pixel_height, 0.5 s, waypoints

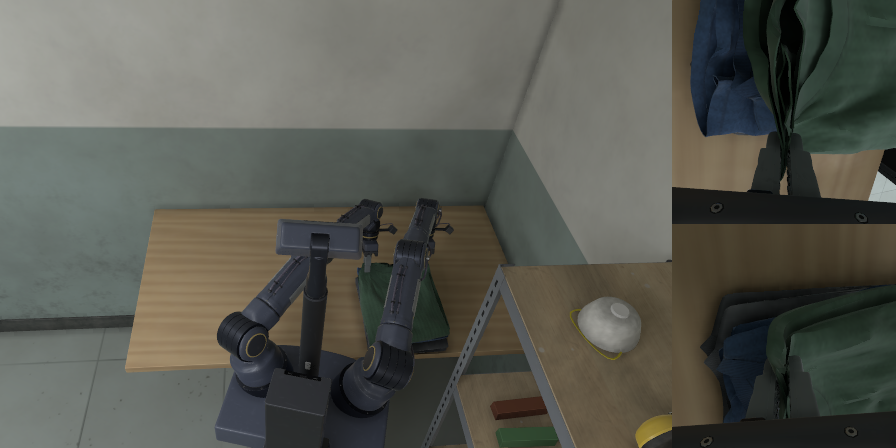R 426 1479 1333, 4 94 -34, 12 -34 -93, 8. L 228 1479 1307, 5 94 -34, 13 -34 -93, 5. Base. Camera 1603, 6 70 72, 100 -8 0

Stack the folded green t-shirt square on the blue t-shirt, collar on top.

R419266109502500500499 L365268108500500500495 B500500500
